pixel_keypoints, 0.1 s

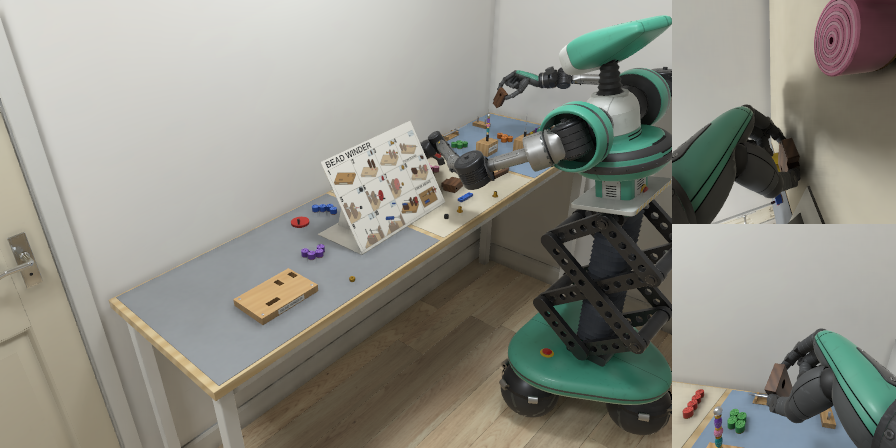R 654 -514 2322, -72 60 35, -48 -80 37, 22, tips 15 20 124, 15 70 126, 6 45 63, -10 43 56, -22 42 51. L 199 -152 2175, -52 85 -13, 69 32 -65, 20, tips 15 -23 124, 15 -73 125, 6 -43 70, -10 -40 62, -21 -40 56. Base. Camera 1773, -6 -87 -50

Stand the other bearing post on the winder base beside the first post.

R691270499668305500664298497t501514497i501486497m500500501r500499500l500500500 L569395500555437502550434497t501487497i501512498m500500498r500500498l500500498 B500500500
